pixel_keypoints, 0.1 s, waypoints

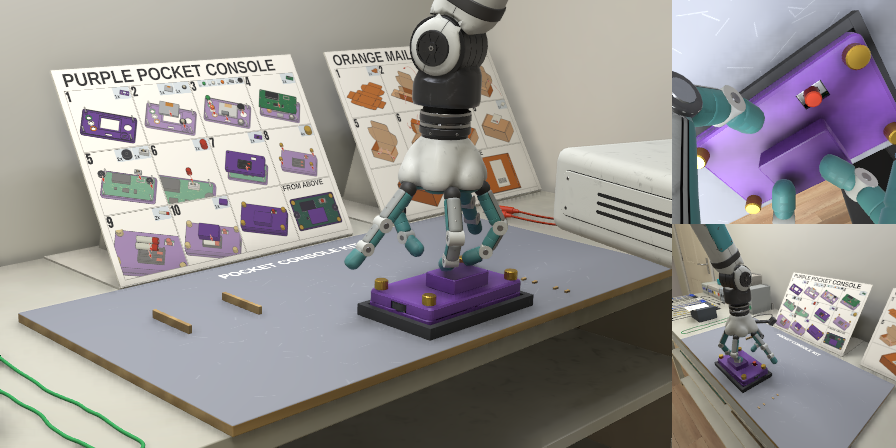R 123 42 1267, -2 97 25, 70 19 -69, 53, tips 0 -34 136, 112 -36 129, 20 28 136, -20 28 135, -109 -36 133. Base. Camera 424, 2 -97 -25

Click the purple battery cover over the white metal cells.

R606410502577547503626567500t500500500i500500500m501500500r500500500l497499497 B500500500
